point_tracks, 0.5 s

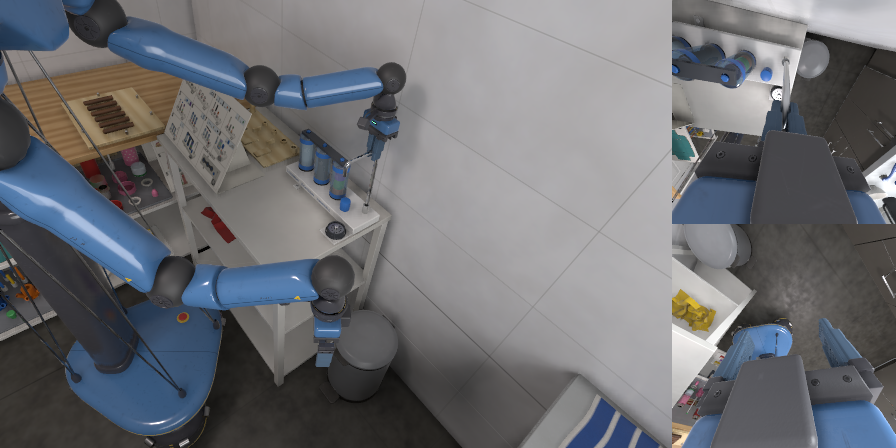R -29 245 838, -11 69 72, 4 73 -69, 94. L 107 -201 1119, -12 70 70, 63 60 -49, 11. Base. Camera 931, 11 -69 -72
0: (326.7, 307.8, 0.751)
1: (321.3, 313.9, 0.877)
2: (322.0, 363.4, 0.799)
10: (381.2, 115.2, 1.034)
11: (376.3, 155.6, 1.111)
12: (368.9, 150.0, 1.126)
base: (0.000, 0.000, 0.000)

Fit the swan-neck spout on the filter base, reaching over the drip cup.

0: (326.6, 307.7, 0.751)
1: (321.2, 313.9, 0.877)
2: (321.9, 363.3, 0.799)
10: (381.3, 118.4, 1.040)
11: (374.6, 157.0, 1.121)
12: (369.9, 153.3, 1.130)
